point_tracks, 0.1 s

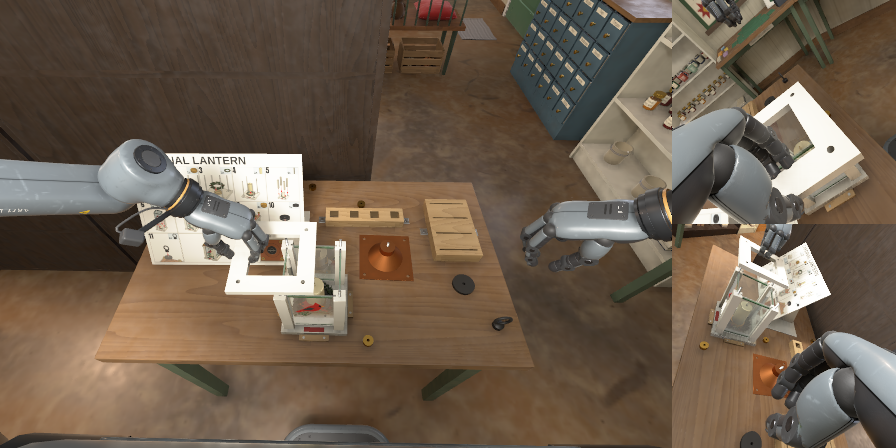R 336 58 498, 0 61 79, -86 -41 32, 14, tips 17 31 123, 25 62 124, 6 62 124, -13 40 66. L -180 55 589, -1 61 79, -100 0 -1, 25, tips 16 -26 123, 25 -68 124, 6 -68 124, -14 -42 56. Base. Head 1 53. Camera 1600, 0 -60 -80
0: (594.1, 211.4, 0.403)
1: (556.5, 264.0, 0.493)
2: (533.5, 254.5, 0.504)
3: (0.017, 0.031, 0.123)
4: (0.025, 0.062, 0.124)
5: (0.006, 0.062, 0.124)
6: (-0.013, 0.040, 0.066)
10: (222.1, 211.8, 0.494)
11: (228.0, 252.3, 0.589)
12: (252.0, 252.3, 0.589)
13: (0.016, -0.026, 0.123)
14: (0.025, -0.068, 0.124)
15: (0.006, -0.068, 0.124)
16: (-0.014, -0.042, 0.056)
base: (0.000, 0.000, 0.000)
head: (0.016, 0.921)

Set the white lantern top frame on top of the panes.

0: (594.1, 211.3, 0.403)
1: (556.5, 264.0, 0.493)
2: (533.4, 254.4, 0.504)
4: (0.024, 0.063, 0.125)
10: (252.7, 213.2, 0.501)
11: (258.0, 252.9, 0.596)
12: (274.0, 253.1, 0.596)
13: (0.022, -0.064, 0.107)
14: (0.023, -0.047, 0.117)
15: (0.006, -0.048, 0.116)
16: (-0.013, -0.042, 0.057)
